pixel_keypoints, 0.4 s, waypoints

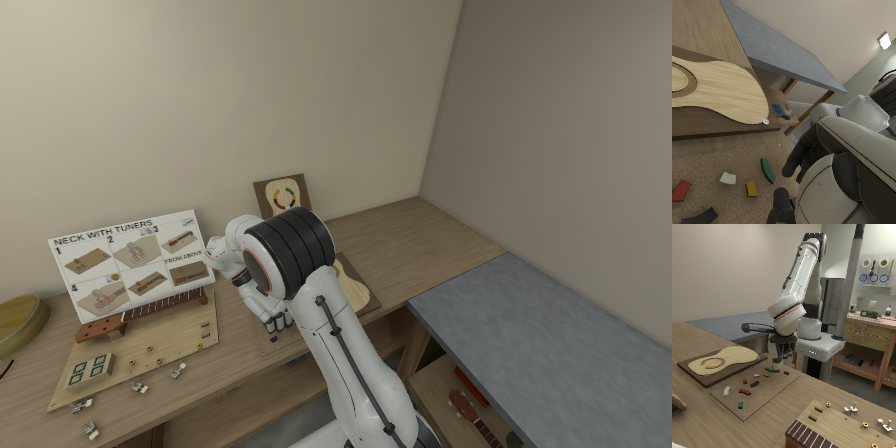R -177 313 752, 1 84 54, 92 20 -34, 7, tips 25 46 155, 25 87 157, 9 62 105, -14 57 94, -30 55 84. Base. Camera 725, 0 -82 -58

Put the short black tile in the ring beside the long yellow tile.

R429634456435664468437670465t500500500i500500501m500500500r500500501l500500500 B500500500
